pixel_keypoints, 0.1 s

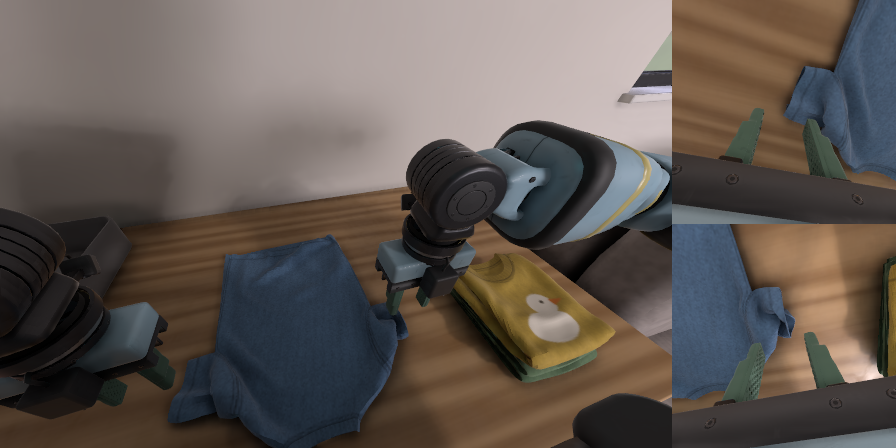R 113 122 354, 0 78 62, 96 -16 21, 43. L -237 196 272, 0 78 62, 95 -19 23, 43. Base. Head -16 38. Camera 1167, 0 -78 -62

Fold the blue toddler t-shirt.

R588547539552630532587616530 L254687550346733539289764535 B500500500
